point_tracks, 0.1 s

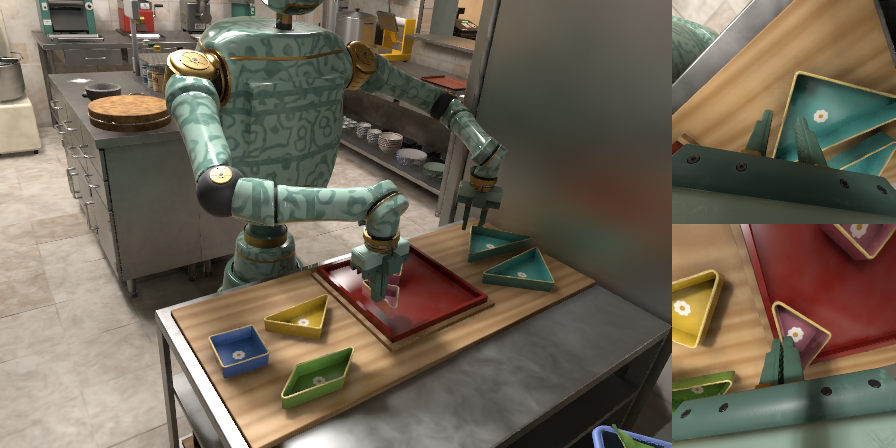R 86 143 1013, 0 86 51, 83 -29 49, 3. L 374 7 1364, -8 88 46, 96 19 -20, 30. Base. Camera 681, 8 -88 -47
0: (379.9, 244.0, 0.951)
1: (372.6, 295.1, 1.007)
2: (381.3, 291.2, 1.018)
10: (480.5, 185.6, 1.308)
11: (480.2, 227.4, 1.359)
12: (461.9, 223.8, 1.369)
base: (0.000, 0.000, 0.000)

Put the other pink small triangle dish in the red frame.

0: (379.2, 252.0, 0.957)
1: (372.7, 301.8, 1.014)
2: (380.3, 298.3, 1.024)
10: (479.7, 190.6, 1.315)
11: (479.5, 232.0, 1.366)
12: (461.3, 228.4, 1.376)
